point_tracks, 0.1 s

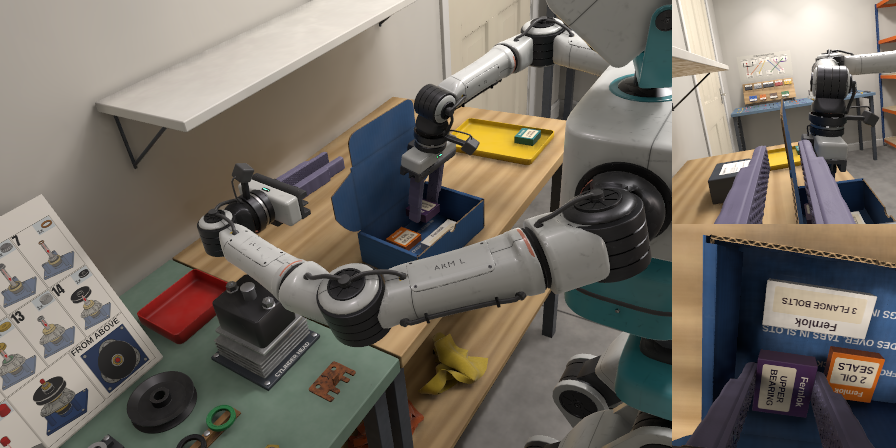R 191 -33 1275, 2 75 66, -68 49 -54, 51. L -11 -113 1077, 68 -50 54, 72 29 -63, 29. Base. Camera 761, -15 -82 -56
0: (427.2, 162.8, 1.196)
1: (432.1, 200.2, 1.294)
2: (412.7, 215.7, 1.255)
10: (281.6, 192.1, 1.012)
11: (338.6, 164.7, 1.061)
12: (319.6, 158.8, 1.092)
base: (0.000, 0.000, 0.000)

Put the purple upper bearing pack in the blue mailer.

0: (427.8, 170.7, 1.206)
1: (432.0, 207.8, 1.303)
2: (413.9, 222.5, 1.267)
10: (281.7, 192.1, 1.012)
11: (338.6, 164.7, 1.061)
12: (319.6, 158.8, 1.092)
